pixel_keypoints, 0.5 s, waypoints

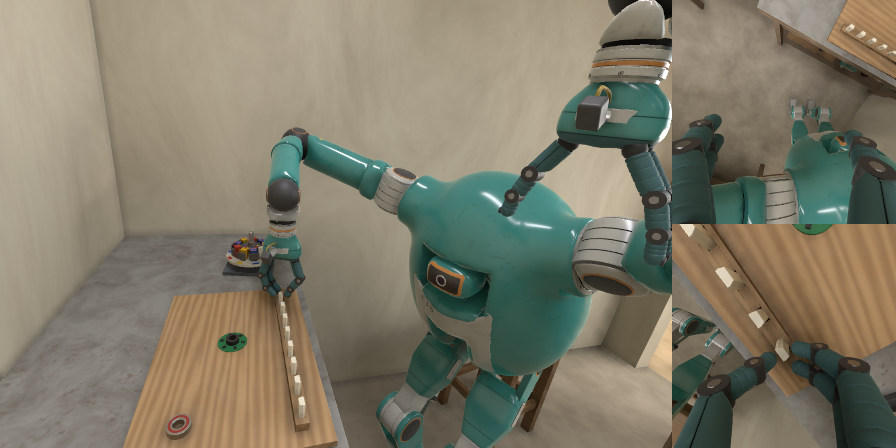R -130 158 792, -7 94 34, -96 -16 23, 15, tips 0 -16 145, 12 16 146, -12 15 146. L 270 0 375, -8 94 34, -60 -32 73, 126, tips 0 75 145, 12 -74 147, -12 -74 147. Base. Camera 1286, 8 -94 -34

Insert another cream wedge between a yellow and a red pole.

R446529501451600502439596500t500504500i500496501m500501500 L774332500 B500500500
